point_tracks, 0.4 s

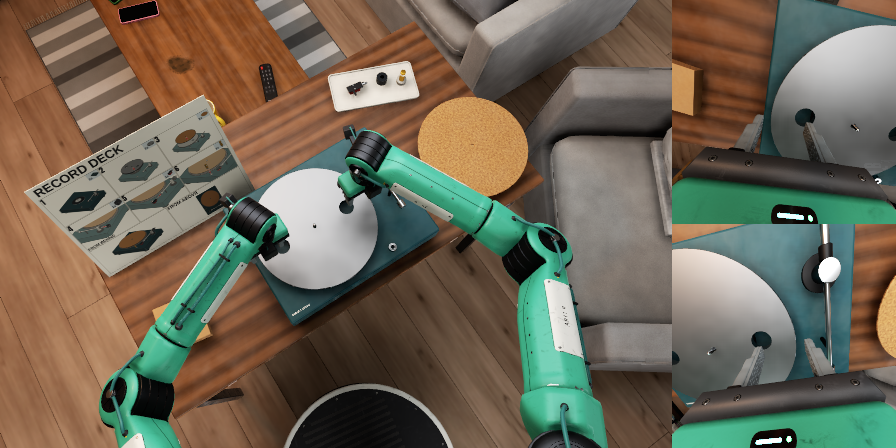R 61 -72 1180, -1 30 95, 85 -51 17, 60. L -157 58 1138, -1 30 95, 84 -52 17, 60. Base. Camera 1247, 0 -29 -96
0: (364.3, 171.5, 1.066)
1: (346.7, 200.5, 1.174)
2: (375.3, 183.6, 1.187)
10: (257.7, 233.9, 1.024)
11: (280.4, 239.7, 1.145)
12: (249.8, 258.3, 1.132)
base: (0.000, 0.000, 0.000)

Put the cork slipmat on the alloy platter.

0: (363.4, 171.6, 1.066)
1: (345.9, 200.7, 1.173)
2: (374.5, 183.7, 1.187)
10: (257.4, 234.0, 1.024)
11: (280.1, 239.9, 1.145)
12: (249.4, 258.5, 1.132)
